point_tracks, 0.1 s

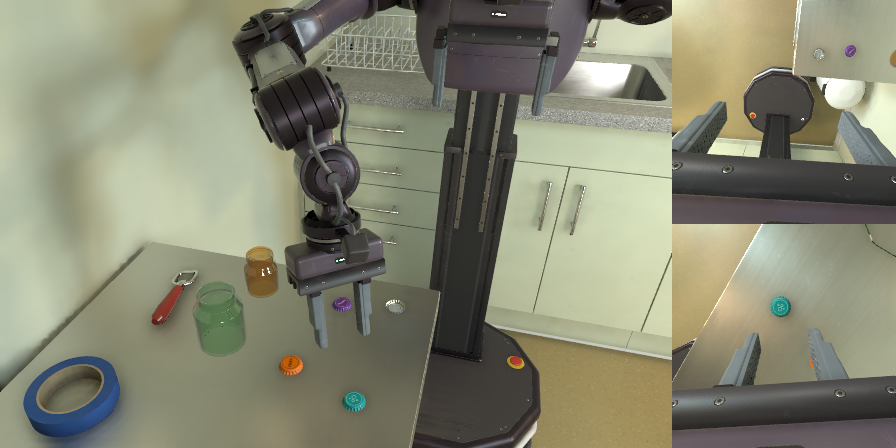R 8 134 683, 9 94 34, -92 21 -33, 47. L 189 -156 678, 1 84 54, -96 -14 24, 110. Camera 585, -1 -84 -54
0: (332.3, 241.2, 0.642)
1: (365.1, 322.1, 0.694)
2: (316.7, 336.6, 0.672)
10: (500.6, -3.6, 0.614)
11: (433.6, 94.4, 0.694)
12: (540.3, 103.4, 0.663)

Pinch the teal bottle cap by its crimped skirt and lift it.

0: (340.9, 259.3, 0.630)
1: (370.5, 336.5, 0.689)
2: (322.1, 351.8, 0.667)
10: (501.1, -3.7, 0.613)
11: (433.8, 94.2, 0.693)
12: (540.5, 103.4, 0.663)
